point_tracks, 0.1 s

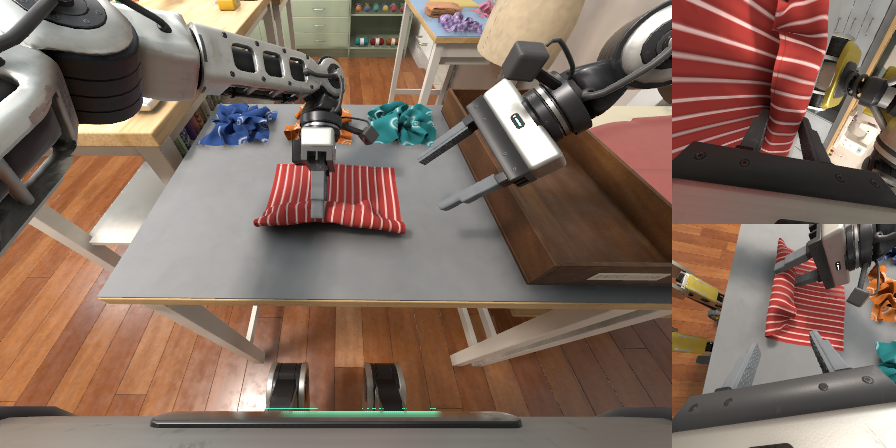R 146 -64 344, -63 42 65, -24 -90 35, 69. L -28 -22 406, -3 100 6, -3 6 -100, 41. Base. Head 0 53. Camera 346, 0 -61 -80
0: (535.4, 119.1, 0.265)
1: (449.7, 205.4, 0.328)
2: (425.5, 153.3, 0.359)
10: (319.8, 137.5, 0.399)
11: (316.4, 210.0, 0.375)
12: (319.9, 209.7, 0.437)
base: (0.000, 0.000, 0.000)
head: (0.001, 0.920)

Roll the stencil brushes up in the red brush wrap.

0: (527.2, 119.7, 0.260)
1: (439.4, 205.7, 0.322)
2: (421.3, 154.6, 0.361)
10: (320.8, 141.4, 0.414)
11: (316.6, 208.2, 0.376)
12: (319.6, 212.6, 0.433)
